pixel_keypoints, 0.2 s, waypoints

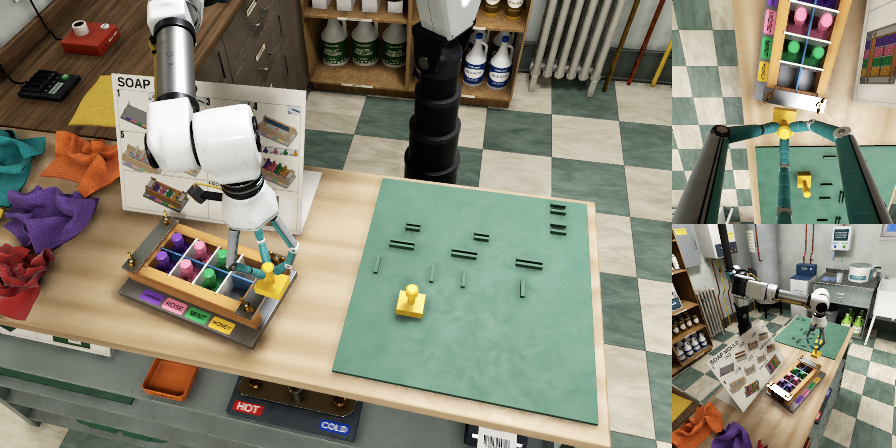R -114 74 933, 8 63 77, 69 -59 42, 16, tips 0 -14 198, 13 8 199, -12 7 199. Base. Camera 914, -6 -64 -76

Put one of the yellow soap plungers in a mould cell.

R380486528390561527404545524t500518493i474485488m527485487 B500500500
